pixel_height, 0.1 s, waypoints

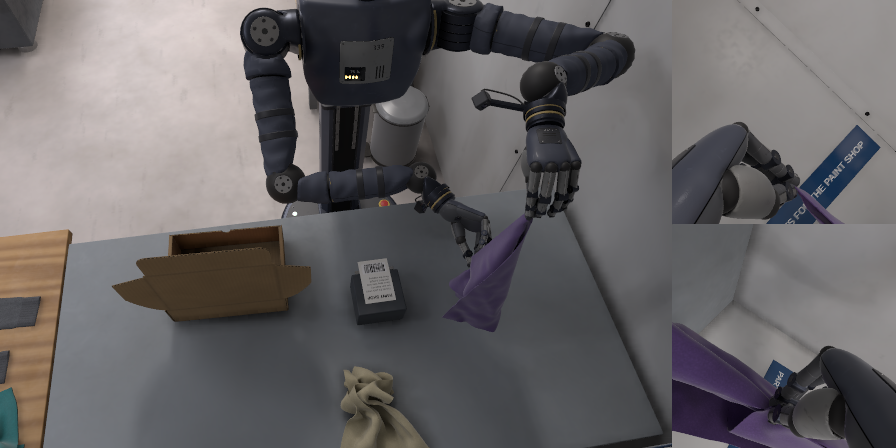R 323 948 451, 1 11 -99, 100 1 1, 0, tips 17 42 126, 22 54 127, 8 51 128, -13 47 122, -28 49 109. L 338 666 407, 3 74 -68, 18 66 73, 0, tips 15 -44 124, 22 -51 126, 6 -44 124, -13 -46 122, -28 -49 109. Base. Camera 1196, 2 87 49, 100 -3 0

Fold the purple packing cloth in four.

R473259248t503538481i497477490m496487492r500500500l500500500 L533210530500500500500t505468482i496521490m499507496r500500500l500500500 B500500500
